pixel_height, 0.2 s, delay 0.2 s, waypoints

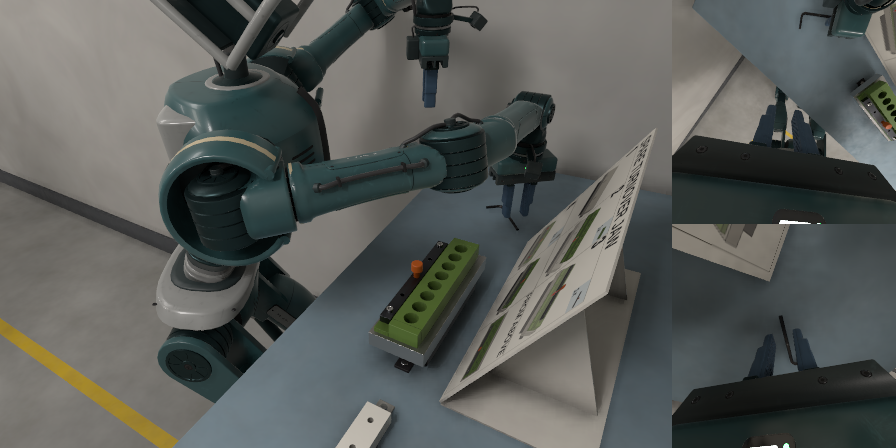R 326 552 854, -1 100 0, -100 -1 -8, 26. L 157 337 933, -1 100 1, -5 1 -100, 24. Base. Camera 586, -4 55 83, 100 6 0

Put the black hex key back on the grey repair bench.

R517192073500500500500 L427097249 B500500500
